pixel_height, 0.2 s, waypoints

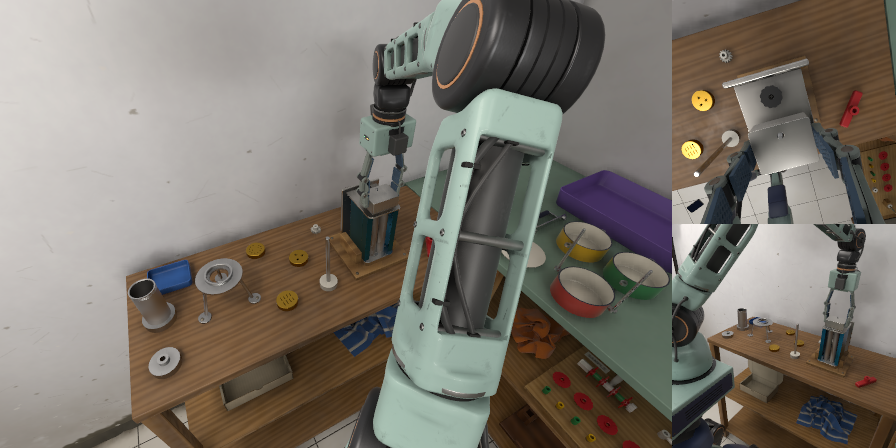R 102 452 616, 0 100 1, 89 0 45, 71. Base. Camera 668, 0 66 75, 100 0 0

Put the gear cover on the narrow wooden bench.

R380181248500500500492
